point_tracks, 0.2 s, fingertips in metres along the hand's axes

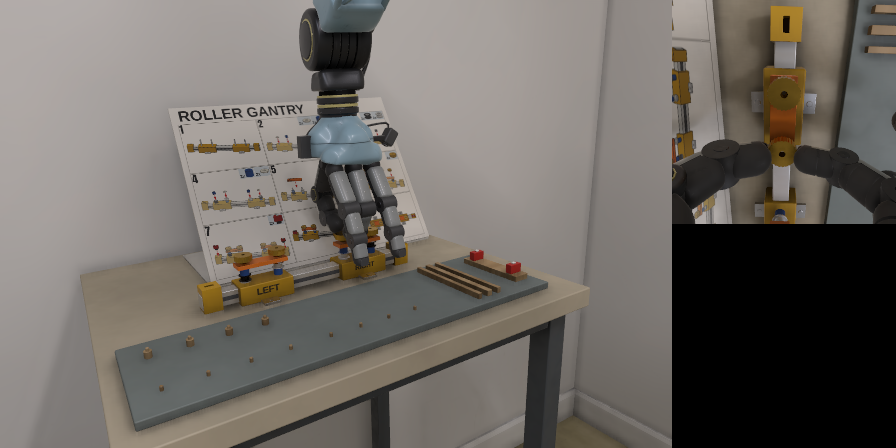R 12 13 741, 5 96 26, 48 21 -85, 17, tips 0 -22 159, 30 98 176, 0 18 161, -30 98 175. Camera 272, -5 -97 -26
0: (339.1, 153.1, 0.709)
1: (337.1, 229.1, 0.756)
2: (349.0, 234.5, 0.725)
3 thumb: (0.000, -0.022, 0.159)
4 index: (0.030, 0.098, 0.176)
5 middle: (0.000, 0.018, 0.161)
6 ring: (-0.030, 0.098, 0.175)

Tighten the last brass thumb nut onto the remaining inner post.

0: (339.1, 153.2, 0.709)
1: (339.2, 230.3, 0.750)
2: (346.6, 233.4, 0.732)
3 thumb: (0.000, -0.018, 0.157)
5 middle: (0.000, 0.012, 0.157)
6 ring: (-0.030, 0.097, 0.176)
